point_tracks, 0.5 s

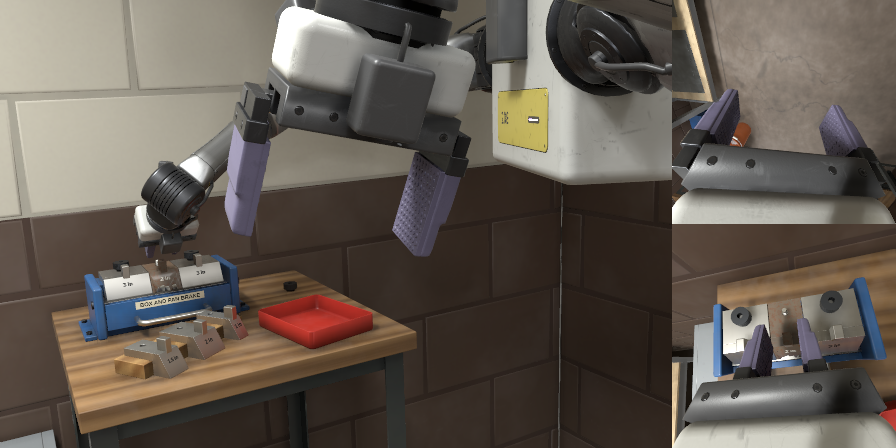R -309 35 1141, -33 47 81, 89 -13 44, 32. L -2 -5 366, -24 91 33, 93 12 34, 94. Base. Camera 371, -5 -98 -18
0: (168.4, 209.5, 1.043)
1: (145.2, 245.0, 1.130)
2: (174.6, 240.8, 1.153)
10: (387.4, -4.7, 0.326)
11: (421.1, 225.6, 0.385)
12: (232.3, 200.1, 0.347)
base: (0.000, 0.000, 0.000)

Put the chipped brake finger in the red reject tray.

0: (168.3, 221.5, 1.058)
1: (145.3, 255.7, 1.144)
2: (174.3, 251.3, 1.167)
